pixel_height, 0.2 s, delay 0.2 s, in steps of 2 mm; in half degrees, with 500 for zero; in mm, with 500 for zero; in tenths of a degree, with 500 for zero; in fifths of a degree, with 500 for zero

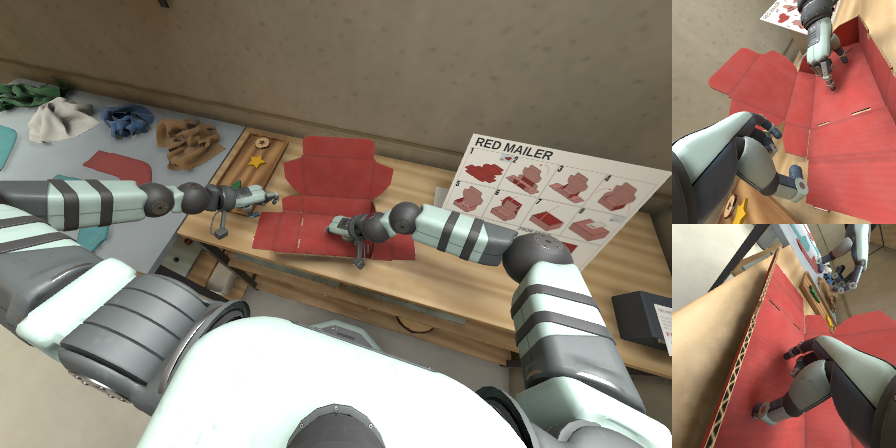R 14 668 312, 6 99 11, -87 -1 50, 50, tips 12 -3 103, 13 81 105, 5 37 63, -8 34 55. L -197 600 368, 20 97 13, -82 24 -53, 29, tips 13 -11 90, 13 -68 91, 5 -37 63, -8 -34 55. Base. Head 17 62. Camera 1461, 0 88 47, 100 0 0

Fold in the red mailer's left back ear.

R340238391500500500485t503506500i499499500m500500500r500500500 L267202416493491509499t500500500i500501500m500501499r500501500 B500500500
